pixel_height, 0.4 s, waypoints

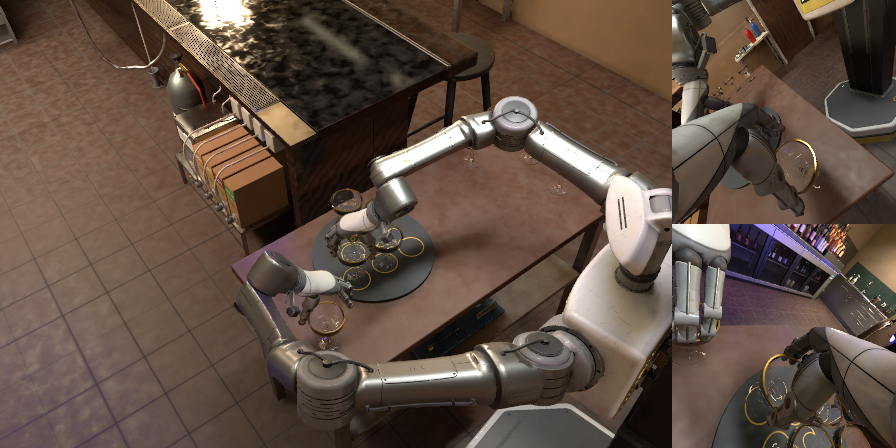R -19 1218 1035, 0 100 0, -96 0 27, 81, tips 11 4 134, 25 99 136, 7 103 135, -11 100 131. L -87 1219 857, 0 100 0, -87 0 -48, 104, tips 9 9 133, 25 -111 135, 7 -111 136, -11 -111 131. Base. Camera 1368, -4 73 68, 100 5 0

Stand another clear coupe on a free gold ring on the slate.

R352253147500500500485t499515500i500493500m500495500r500496500 L325311149500500500499t500501500i500500500m500500500r500501500 B500500500
